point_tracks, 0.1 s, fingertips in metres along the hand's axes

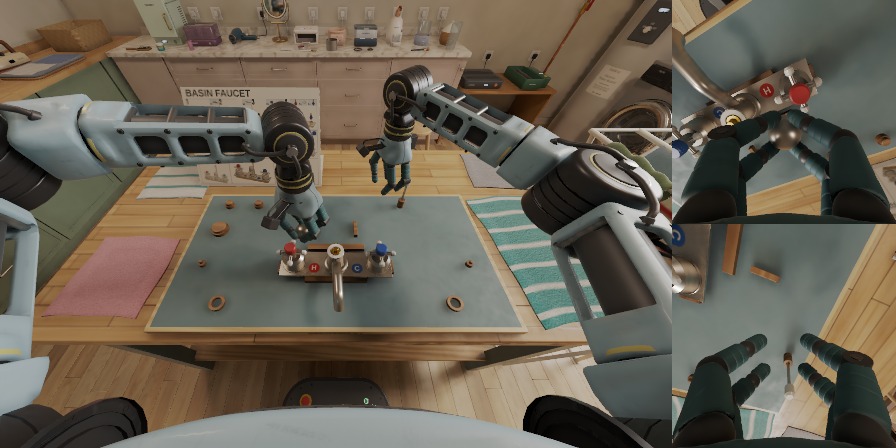R 130 -108 582, 0 63 78, -35 -73 59, 34, tips 19 -25 131, 19 25 131, -19 24 131, -19 -24 131. L -69 13 485, 0 62 78, -90 -35 27, 5, tips 20 10 128, 19 -11 128, -19 -12 129, -19 13 129. Base. Head 0 51. Camera 535, 0 -63 -78
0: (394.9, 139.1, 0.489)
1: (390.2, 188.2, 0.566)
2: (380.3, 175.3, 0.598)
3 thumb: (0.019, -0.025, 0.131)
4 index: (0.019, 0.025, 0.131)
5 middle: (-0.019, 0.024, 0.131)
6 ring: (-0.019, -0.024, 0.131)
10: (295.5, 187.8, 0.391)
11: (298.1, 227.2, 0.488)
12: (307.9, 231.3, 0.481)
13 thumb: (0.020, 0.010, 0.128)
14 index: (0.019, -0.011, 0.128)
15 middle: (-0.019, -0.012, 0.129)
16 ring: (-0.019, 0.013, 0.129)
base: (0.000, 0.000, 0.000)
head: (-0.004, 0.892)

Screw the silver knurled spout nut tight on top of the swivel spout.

0: (394.9, 139.1, 0.489)
1: (390.1, 188.2, 0.566)
2: (380.3, 175.3, 0.598)
6 ring: (-0.019, -0.023, 0.131)
10: (321.6, 194.7, 0.381)
11: (319.4, 234.9, 0.476)
12: (328.6, 236.5, 0.473)
13 thumb: (0.019, 0.001, 0.124)
14 index: (0.019, 0.005, 0.120)
15 middle: (-0.019, 0.006, 0.120)
16 ring: (-0.019, -0.006, 0.120)
